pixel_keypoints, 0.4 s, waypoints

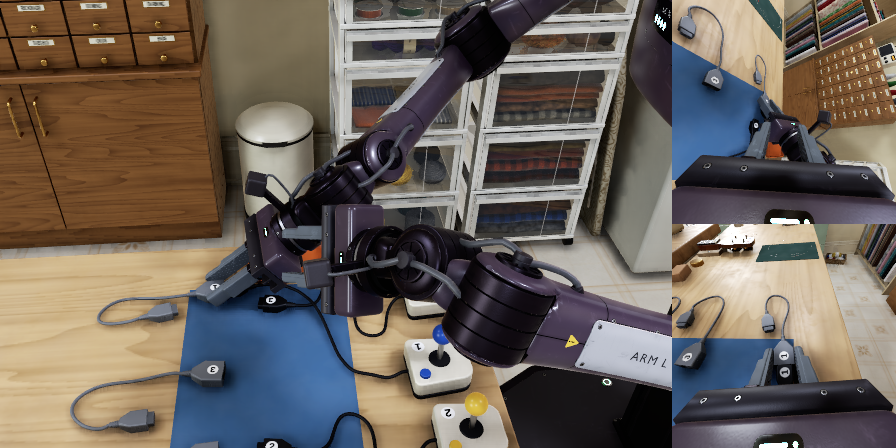R -159 84 905, -79 56 25, -19 -61 77, 29. L -46 36 761, -66 -1 75, 1 -100 0, 38. Camera 648, 0 -78 -62

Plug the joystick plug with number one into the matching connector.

R449518501383617494380569507 L531553500
